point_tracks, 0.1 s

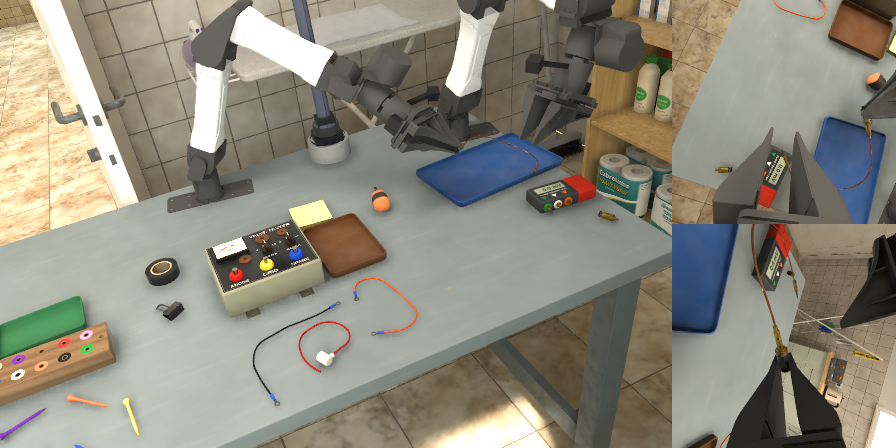R 224 -146 1136, 73 64 -22, 41 -67 -62, 11. L 333 -151 1039, -28 90 32, -55 -43 72, 24. Camera 1515, -14 -81 -57
0: (405.9, 107.1, 1.163)
1: (450.0, 151.6, 1.146)
2: (458.7, 139.1, 1.126)
10: (556.7, 66.2, 1.001)
11: (518.8, 130.9, 1.055)
12: (538.9, 139.3, 1.023)

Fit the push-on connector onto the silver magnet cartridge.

0: (405.8, 105.6, 1.162)
1: (454.6, 144.7, 1.164)
2: (460.7, 136.4, 1.151)
10: (558.9, 66.7, 1.000)
11: (520.9, 131.5, 1.054)
12: (541.2, 139.9, 1.022)
